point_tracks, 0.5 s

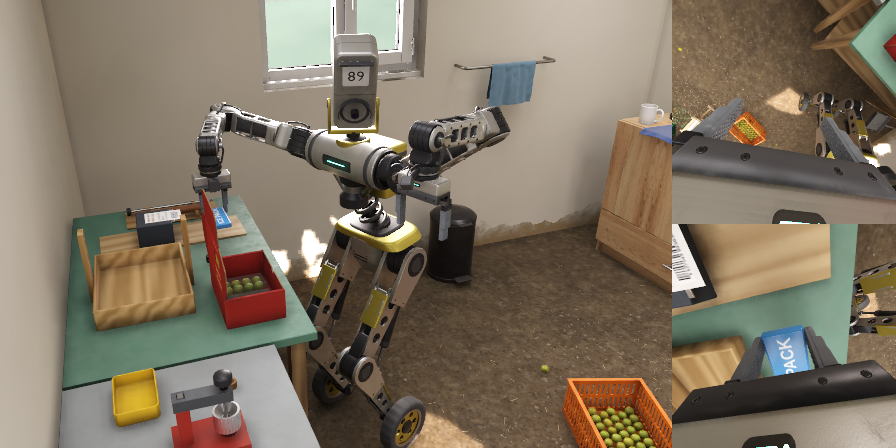R -378 -44 1903, 1 90 44, 93 -17 33, 55. L 192 5 1375, 1 90 43, -70 -30 65, 110. Base. Camera 909, -1 -90 -43
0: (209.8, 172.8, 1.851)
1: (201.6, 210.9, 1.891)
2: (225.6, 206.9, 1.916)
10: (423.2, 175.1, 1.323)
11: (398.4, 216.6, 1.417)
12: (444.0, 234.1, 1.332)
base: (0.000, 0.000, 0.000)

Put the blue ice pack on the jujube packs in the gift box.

0: (226.4, 183.0, 1.758)
1: (218.1, 222.7, 1.798)
2: (241.3, 218.9, 1.820)
10: (423.3, 175.2, 1.323)
11: (398.5, 216.6, 1.417)
12: (444.0, 234.2, 1.332)
